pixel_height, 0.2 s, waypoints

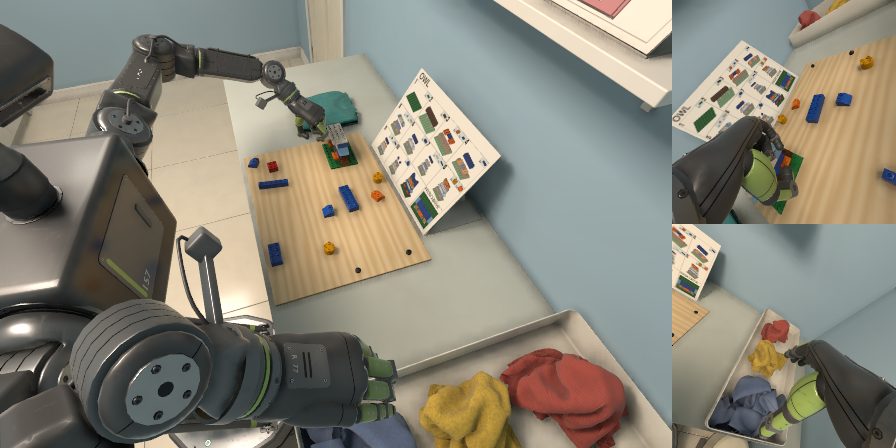R -21 406 86, 0 100 0, 99 0 16, 96, tips 15 -12 123, 21 106 124, 4 106 125, -13 107 122, -28 104 102. L -90 694 844, 9 99 -4, -90 10 42, 15, tips 17 -26 106, 17 -67 108, 6 -44 74, -10 -40 66, -21 -39 60. Base. Camera 820, -2 80 60, 100 3 0

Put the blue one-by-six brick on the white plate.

R327378414500500500500 L303148113500519501498t500499499i500501500m500500501r500501500l500500499 B500499500
